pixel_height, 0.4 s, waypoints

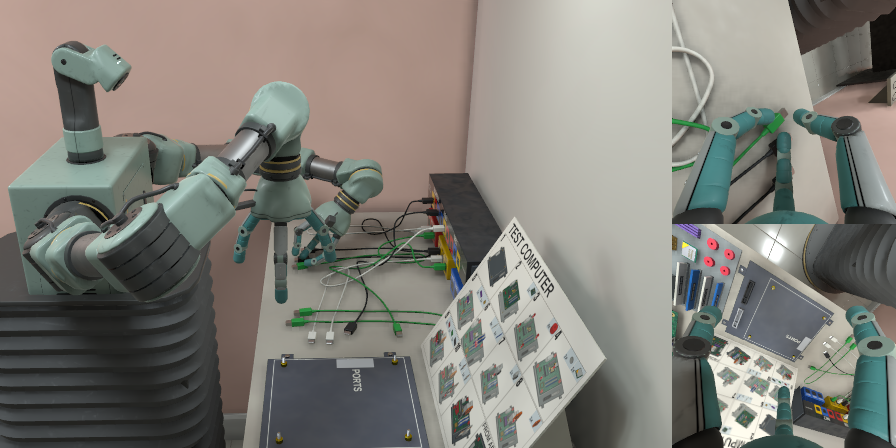R -81 502 960, 0 100 0, -2 0 100, 142, tips 0 -82 147, 71 41 147, -71 41 147. L -80 770 1533, -63 75 -21, -71 -67 -24, 26, tips 0 21 146, 18 -11 147, -18 -11 147. Base. Camera 805, 0 41 91, 100 0 0

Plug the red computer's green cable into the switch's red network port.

R283266304 L303262020499499504501t500501500i500500500m500500500 B500500500
